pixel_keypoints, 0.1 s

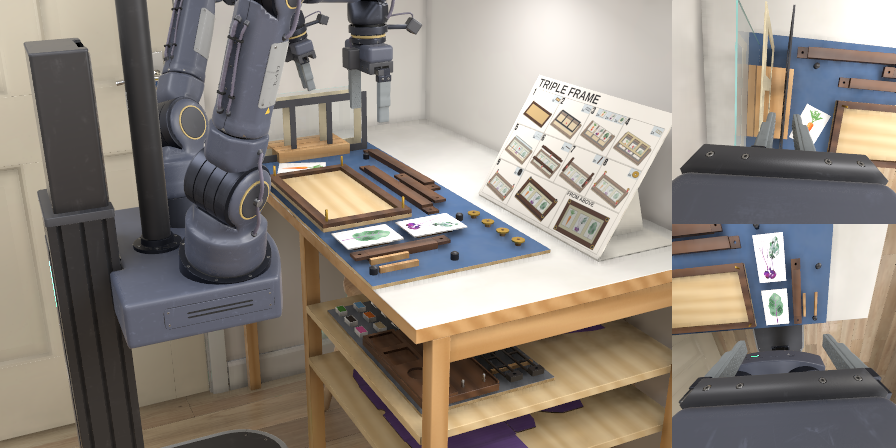R 60 -213 1534, 2 93 36, 38 33 -86, 110. L -72 -361 2152, 25 86 44, 39 33 -86, 24. Camera 653, -3 -93 -37

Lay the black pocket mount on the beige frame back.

R531228500517316500547338500 L460228501
